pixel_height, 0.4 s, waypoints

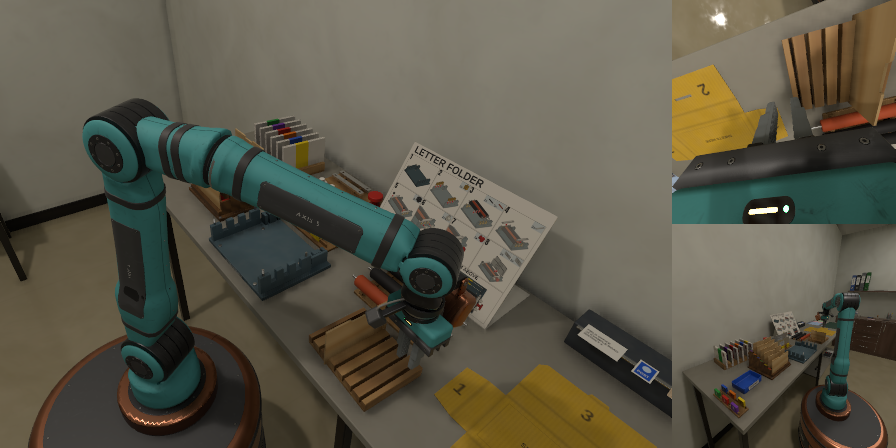R 172 667 513, 0 100 0, -58 0 82, 20. Camera 802, 4 59 80, 100 -6 0

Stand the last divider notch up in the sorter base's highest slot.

R405342157500501500500
